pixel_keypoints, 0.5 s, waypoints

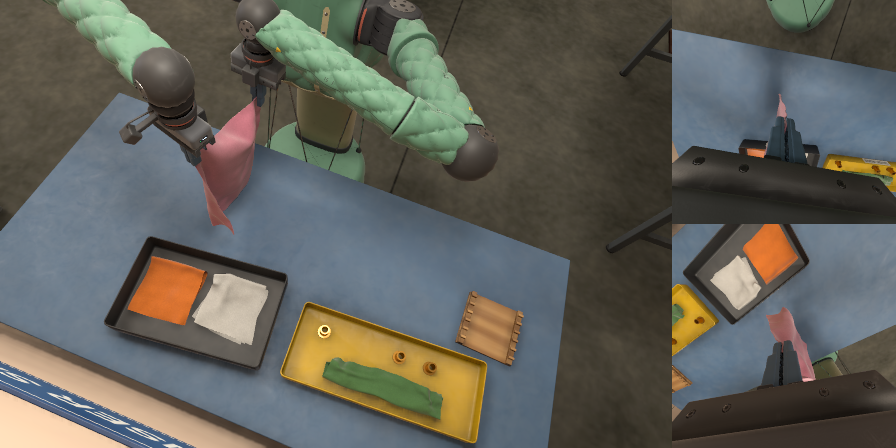R -282 -131 830, -9 44 89, -79 -58 21, 2. L -184 -295 996, -16 49 85, 90 42 -7, 2. Base. Camera 1089, 9 -44 -89

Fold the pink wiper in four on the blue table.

R363356553378414548371409544 L421241489430300499424296498 B500500500
